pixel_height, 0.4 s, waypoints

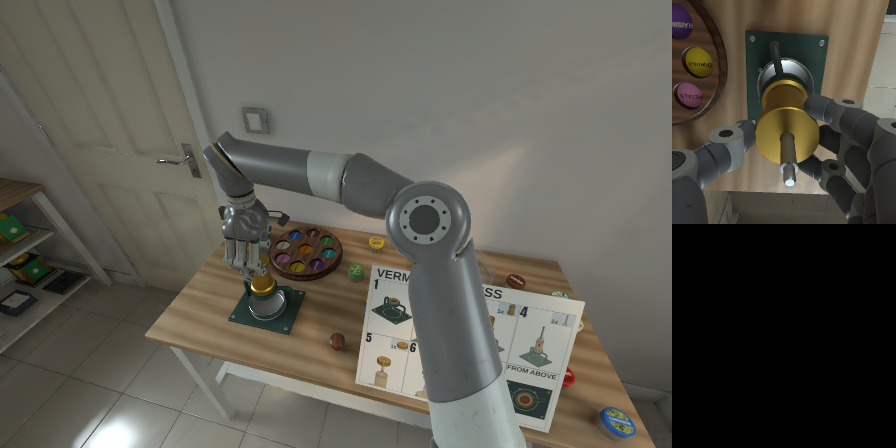R -205 516 502, 1 100 -1, -23 -1 -97, 52, tips 0 -36 175, 30 26 176, 0 40 178, -30 25 176. Base. Camera 722, 0 62 78, 100 0 0

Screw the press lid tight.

R256258207501593500485t500528491i500493498m500474494r500494499
